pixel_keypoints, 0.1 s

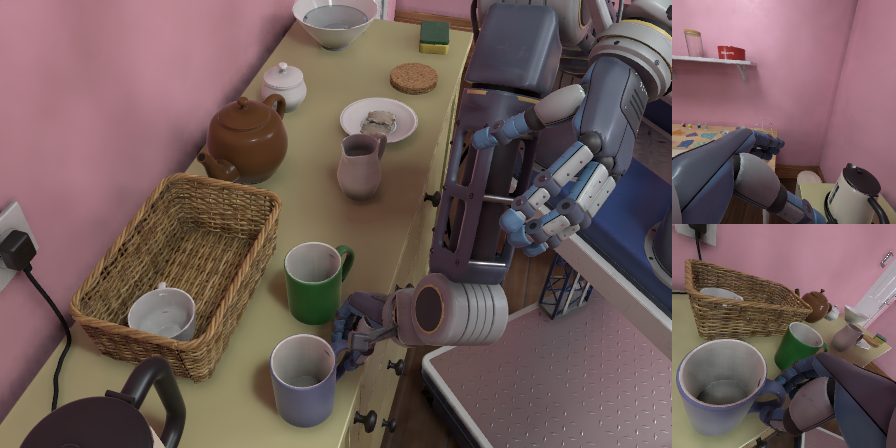R 13 157 826, -37 75 55, -28 -65 71, 28, tips 13 19 104, 18 60 105, 4 60 105, -11 60 103. L 119 -33 476, -80 48 36, -6 -67 74, 81, tips 13 10 103, 18 -89 104, 3 -89 105, -11 -90 102. Camera 762, 0 -71 -70

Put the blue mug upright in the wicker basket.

R547590506515714504503665507t500501500i500500500m500499500r500500500 L823295500646372500680500500
